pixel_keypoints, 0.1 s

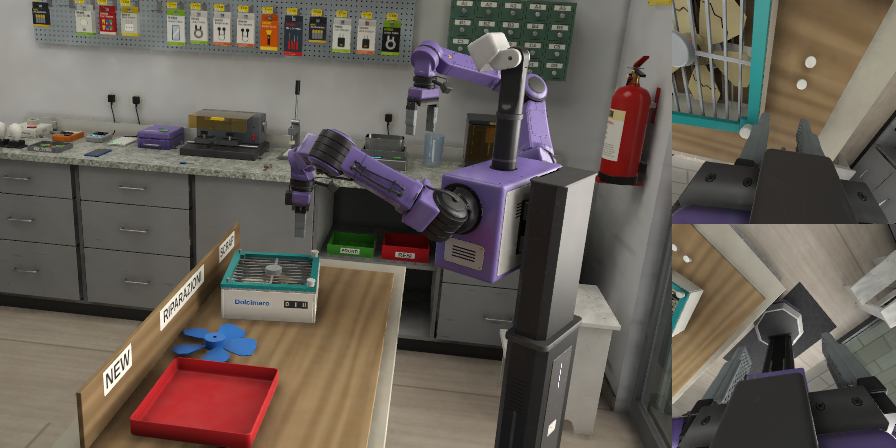R 251 -282 2012, -5 95 31, 66 -20 73, 94. L -103 19 1948, -6 95 31, 2 -31 95, 36. Base. Camera 787, 5 -95 -31

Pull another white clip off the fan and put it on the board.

R586296500572360500594354500 L476448478475505478474514478 B500500500
